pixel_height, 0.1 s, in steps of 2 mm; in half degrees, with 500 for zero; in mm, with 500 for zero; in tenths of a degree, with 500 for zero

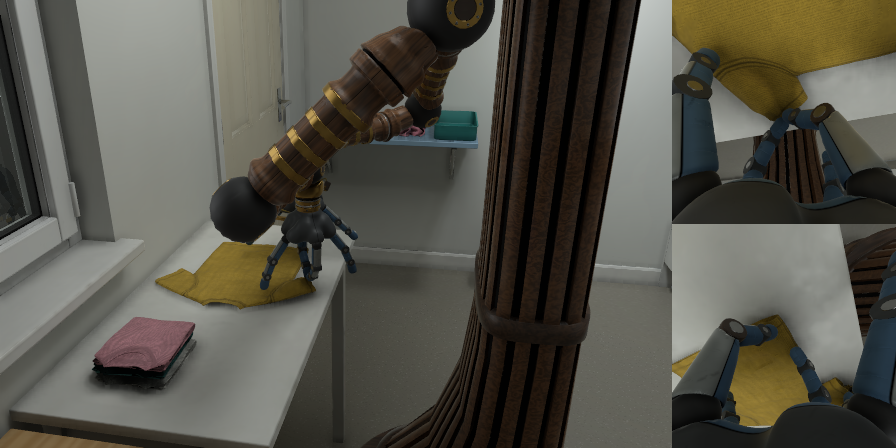R -99 682 1508, 0 100 0, 11 0 -99, 33, tips 0 -26 179, 146 0 157, 0 26 179, -146 0 157. L -70 679 1309, 0 100 0, -37 0 93, 0, tips 0 10 176, 116 0 177, -1 -4 172, -115 0 177. Base. Camera 1521, 0 38 92, 100 1 0

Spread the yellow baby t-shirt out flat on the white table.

R301243420500483500498t500501500i499500500m500500500r501500500 L308275421t500482487i500500500m501522483r500500500 B500500500
